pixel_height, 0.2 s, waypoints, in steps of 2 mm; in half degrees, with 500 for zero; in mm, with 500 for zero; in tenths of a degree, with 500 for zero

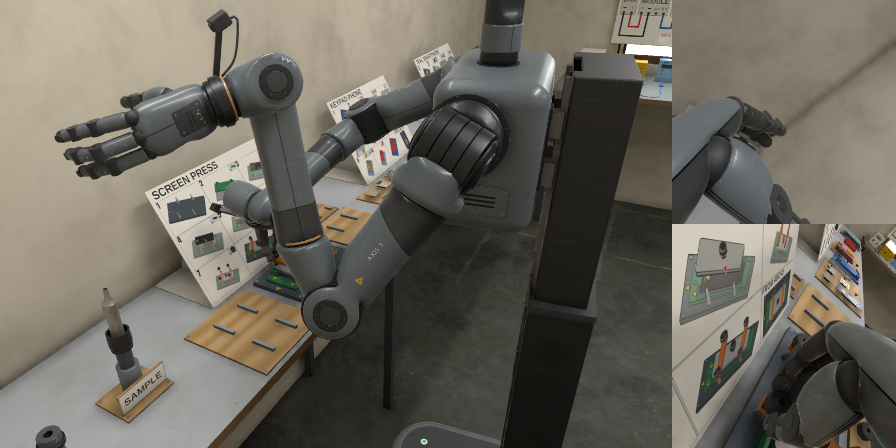R -174 681 1105, 0 100 0, 48 -1 88, 20, tips 15 27 124, 25 64 124, 6 62 124, -14 43 57. L -301 199 645, -94 17 31, 28 -16 95, 96, tips 17 13 122, 29 -106 123, 6 -107 125, -18 -107 121. Base. Camera 1545, -1 48 88, 100 3 0

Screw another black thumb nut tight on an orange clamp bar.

R272250433500414501506t500498500i500502500m500502500r500499500 L101121673 B500500501
